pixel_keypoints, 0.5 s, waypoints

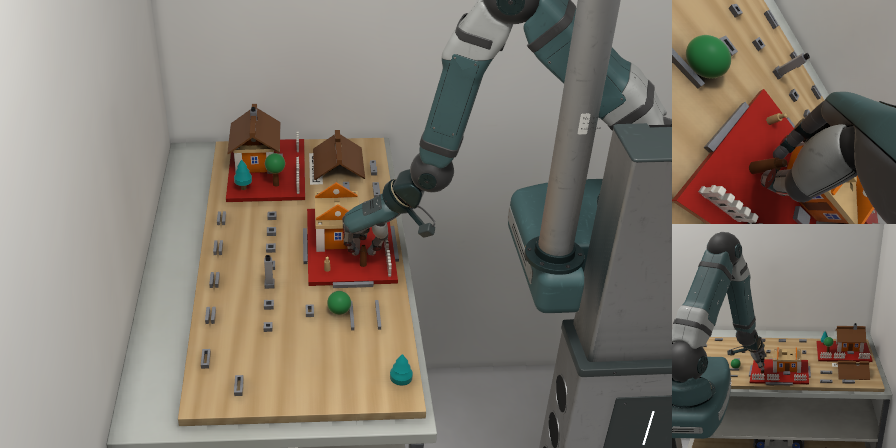R 52 48 1711, -1 63 77, -100 -1 -1, 7, tips 15 31 124, 16 61 126, 7 44 70. Base. Camera 1118, -1 -81 -59

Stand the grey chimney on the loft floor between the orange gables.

R507441475516506475498506475t500496500i499507500m500499503 B500500500
